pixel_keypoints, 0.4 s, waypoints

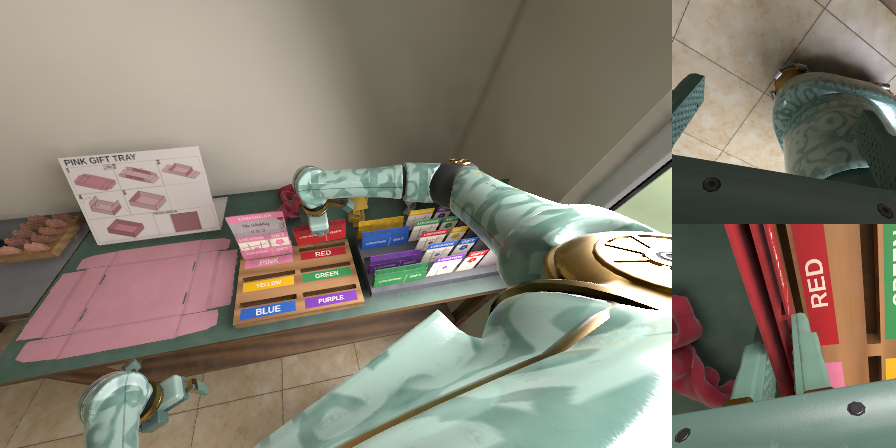R -48 18 678, 3 51 86, 18 85 -50, 13. L -383 441 542, 0 67 74, 85 -39 36, 110. Base. Head -32 48. Camera 1433, 0 -67 -74

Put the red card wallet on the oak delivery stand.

R480481519483508513484517521 L311764500 B500500500
